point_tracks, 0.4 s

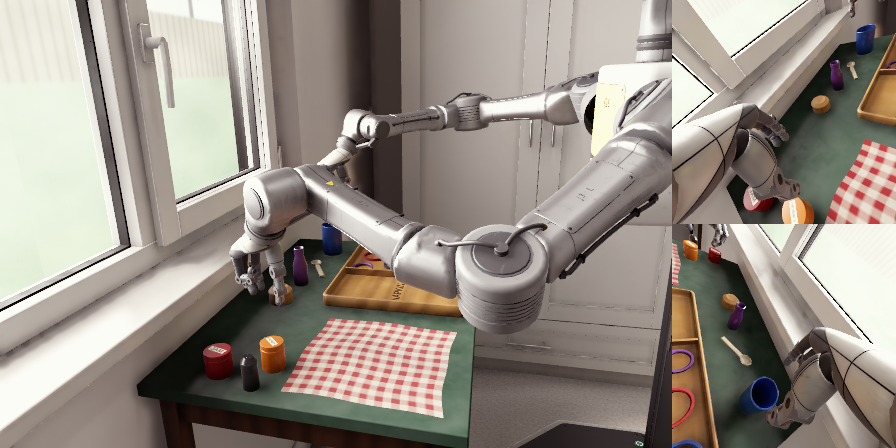R -13 -64 1392, 5 96 29, -91 16 -38, 48, tips 11 7 134, 16 95 136, 7 47 80, -11 44 71. L -124 123 904, 15 92 36, 67 18 -72, 63, tips 12 -11 134, 26 -91 136, 7 -90 135, -11 -44 72. Base. Camera 1242, -5 -96 -29
0: (328.1, 157.8, 1.358)
1: (341.4, 198.4, 1.405)
2: (319.2, 201.9, 1.379)
3: (0.011, 0.007, 0.134)
4: (0.016, 0.095, 0.136)
5: (0.007, 0.047, 0.080)
6: (-0.011, 0.044, 0.071)
10: (253.8, 230.2, 0.861)
11: (280.7, 296.6, 0.874)
12: (254.8, 284.1, 0.934)
13: (0.012, -0.011, 0.134)
14: (0.026, -0.091, 0.136)
15: (0.007, -0.090, 0.135)
16: (-0.011, -0.044, 0.072)
base: (0.000, 0.000, 0.000)

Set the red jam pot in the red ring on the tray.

0: (328.0, 158.2, 1.358)
1: (341.3, 198.8, 1.405)
2: (319.1, 202.3, 1.380)
3: (0.011, 0.006, 0.134)
5: (0.007, 0.047, 0.079)
6: (-0.011, 0.043, 0.071)
10: (214.2, 255.5, 0.823)
11: (233.8, 329.0, 0.825)
12: (214.7, 311.6, 0.891)
